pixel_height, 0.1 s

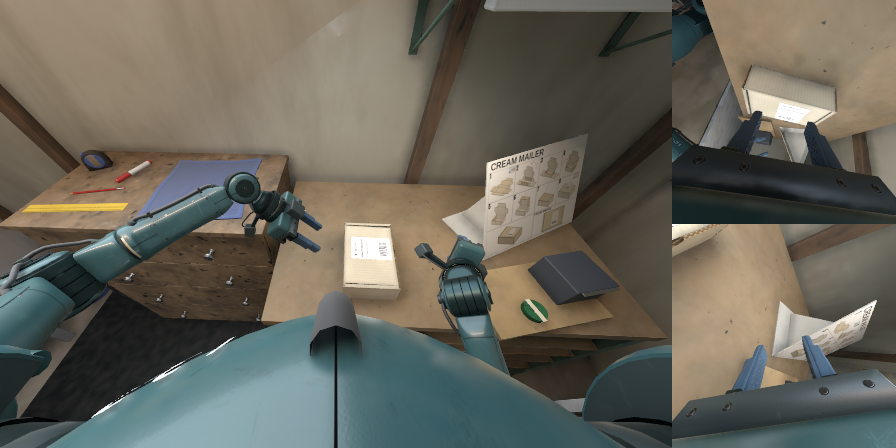R 300 459 318, 40 48 78, 22 -88 43, 50. L -51 447 350, 67 75 -2, 1 1 100, 60. Base. Head 0 49. Camera 605, 0 75 66, 100 0 0

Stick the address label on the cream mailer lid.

done
